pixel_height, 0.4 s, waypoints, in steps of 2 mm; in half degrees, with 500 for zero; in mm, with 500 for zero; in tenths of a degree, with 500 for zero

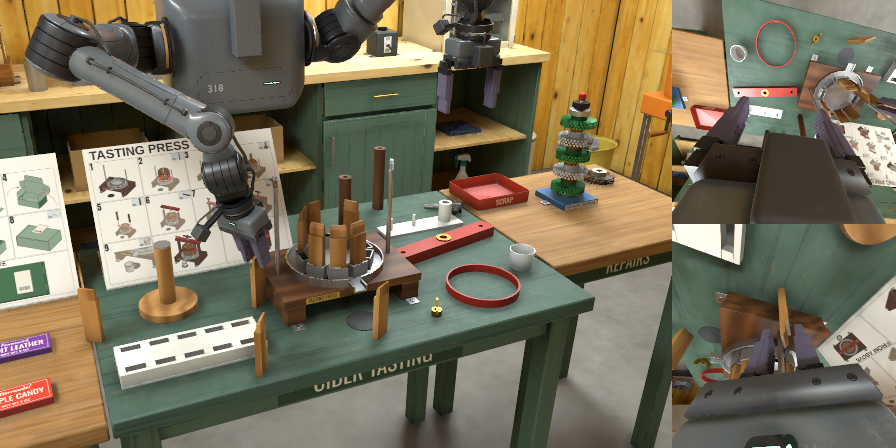R -151 621 1176, 20 94 28, -81 0 58, 30. L 256 343 1286, 0 100 0, -92 0 -40, 94. Base. Camera 1518, 0 42 91, 100 -1 0

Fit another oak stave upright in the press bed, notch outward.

R256256447500500500470 L466102587
